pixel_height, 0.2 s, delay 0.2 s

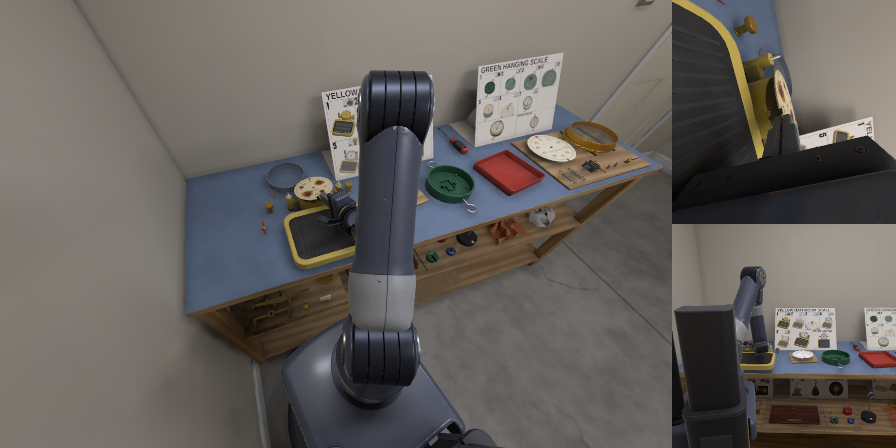R -37 590 564, -53 29 80, -17 -96 24, 1. Base. Camera 675, 0 79 61, 100 0 0

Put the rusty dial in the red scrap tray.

R323193100506500505499 B500500500
